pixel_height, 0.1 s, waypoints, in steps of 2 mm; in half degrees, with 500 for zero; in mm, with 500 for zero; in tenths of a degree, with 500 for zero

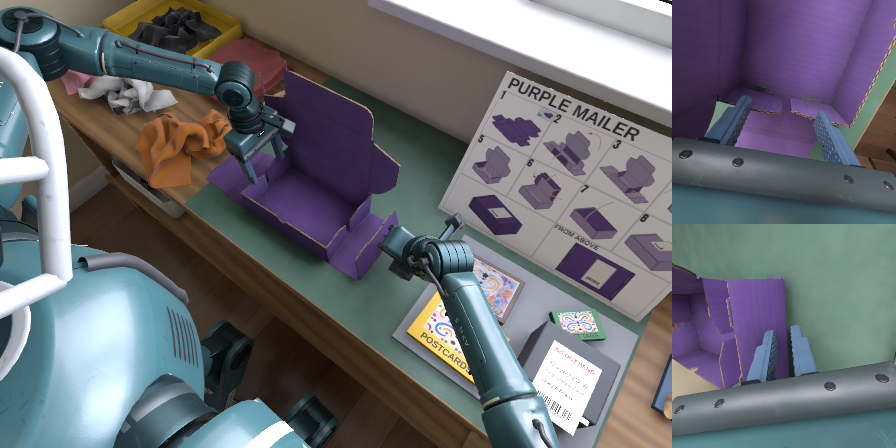R 80 713 374, -30 80 52, 77 53 -36, 18. L -176 676 562, 7 100 -4, -60 1 -80, 74. Base. Camera 1480, -3 85 52, 100 4 0

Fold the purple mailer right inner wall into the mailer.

R384235395508500495526 L265169393497501501502 B500501500
